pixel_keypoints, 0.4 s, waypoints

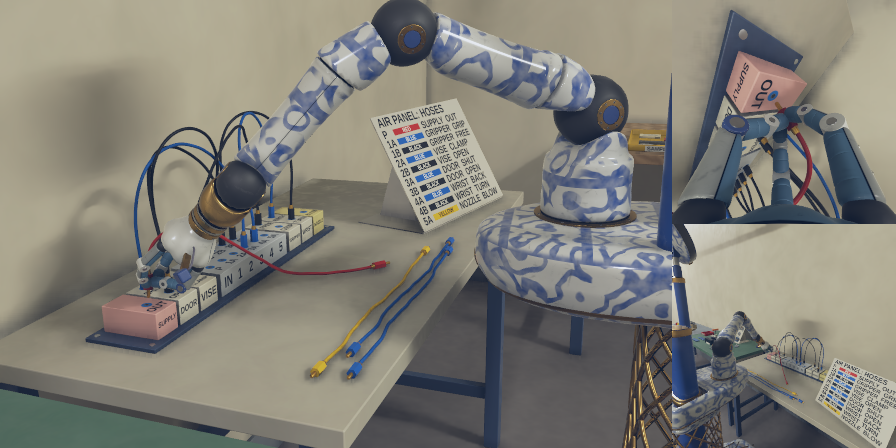R -302 94 1275, -64 61 47, -67 -74 6, 1, tips 0 -2 140, 10 3 145, -12 1 145. Base. Camera 530, -3 -96 -27

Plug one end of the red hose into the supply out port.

R353528497321600501309581501t500508494i476488482m525491482
